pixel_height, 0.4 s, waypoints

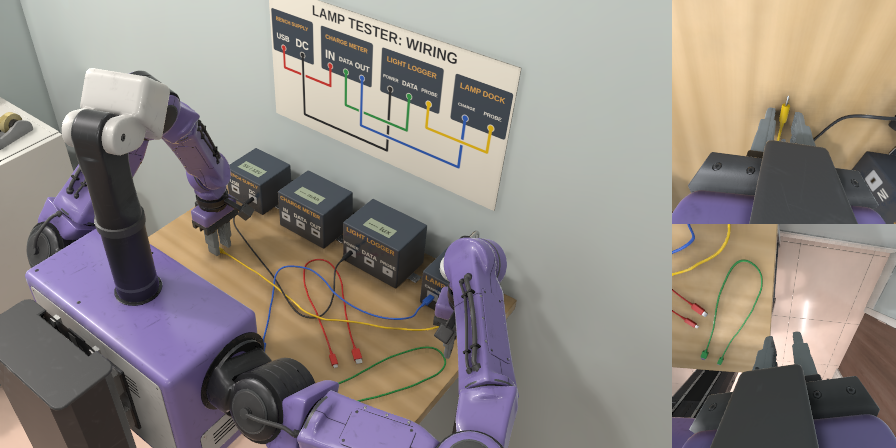R 210 947 770, 0 100 1, 93 0 -37, 26. L -269 1082 1190, 0 100 0, 62 0 78, 25. Base. Camera 1104, 0 65 76, 100 0 0

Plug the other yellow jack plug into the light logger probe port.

R458350156499501500500 L219246014500500500500 B500500500
